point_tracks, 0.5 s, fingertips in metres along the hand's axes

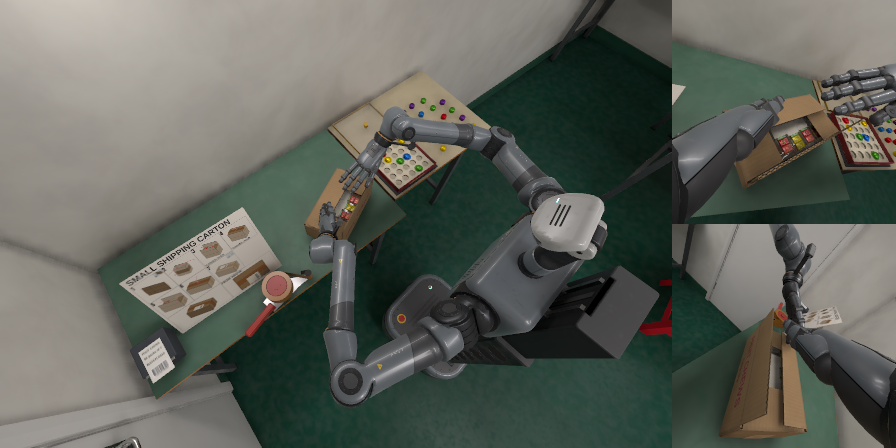R 110 -172 1127, -11 45 89, -70 60 -39, 27, tips 58 103 74, 33 141 99, 6 153 101, -22 144 97. L 34 -12 1094, 71 -14 69, 66 47 -58, 28, tips 58 -103 74, 33 -142 96, 6 -153 102, -22 -143 98. Base. Camera 1968, -2 -40 -92
0: (372.8, 154.0, 1.021)
1: (369.9, 172.0, 1.137)
2: (361.2, 179.0, 1.118)
3 thumb: (0.058, 0.103, 0.074)
4 index: (0.033, 0.141, 0.099)
5 middle: (0.006, 0.153, 0.101)
6 ring: (-0.022, 0.144, 0.097)
10: (319.2, 224.7, 1.011)
11: (349.3, 222.9, 1.080)
12: (340.0, 216.6, 1.108)
13 thumb: (0.058, -0.103, 0.074)
14 index: (0.033, -0.142, 0.096)
15 middle: (0.006, -0.153, 0.102)
16 ring: (-0.022, -0.143, 0.098)
base: (0.000, 0.000, 0.000)

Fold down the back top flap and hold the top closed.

0: (382.5, 162.7, 1.035)
1: (374.9, 181.7, 1.147)
2: (364.5, 184.9, 1.127)
4 index: (0.033, 0.143, 0.096)
5 middle: (0.006, 0.153, 0.102)
6 ring: (-0.022, 0.143, 0.098)
10: (319.6, 225.3, 1.016)
11: (350.2, 223.5, 1.082)
12: (340.9, 217.3, 1.111)
14 index: (0.034, -0.142, 0.096)
15 middle: (0.006, -0.153, 0.101)
16 ring: (-0.021, -0.138, 0.104)
